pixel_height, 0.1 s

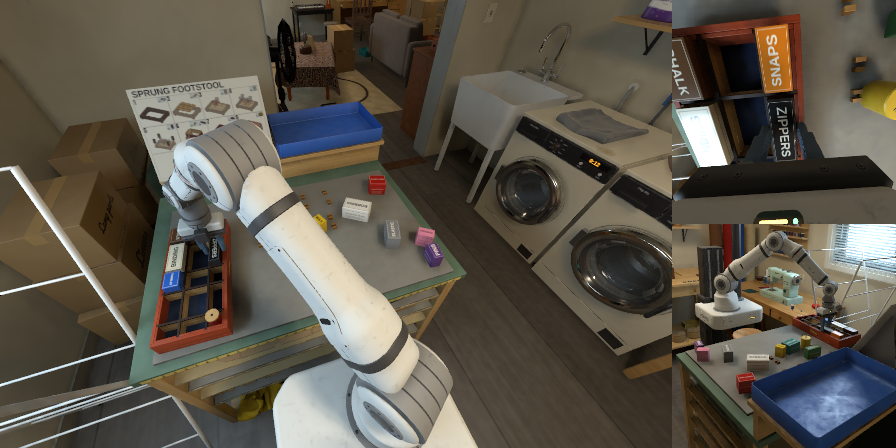R -369 636 493, 0 100 0, 96 0 27, 38. Base. Camera 715, 0 73 68, 100 0 0

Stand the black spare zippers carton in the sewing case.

R214247079500500500509 B500500500
